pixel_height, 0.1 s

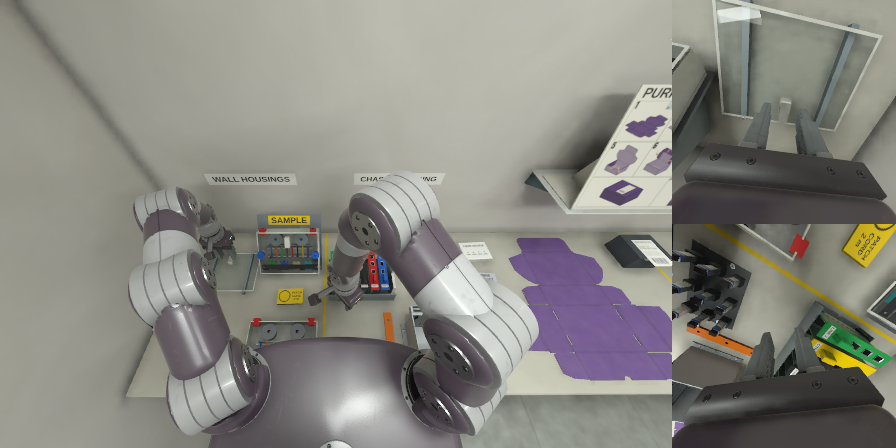R 28 714 271, 3 100 3, -64 0 77, 30. L -401 774 465, 0 100 -2, -100 0 0, 37. Base. Head 0 52. Camera 846, 0 78 62, 100 0 0

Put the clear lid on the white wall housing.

R345300133500498499500 L226253071501500500500 B500500500
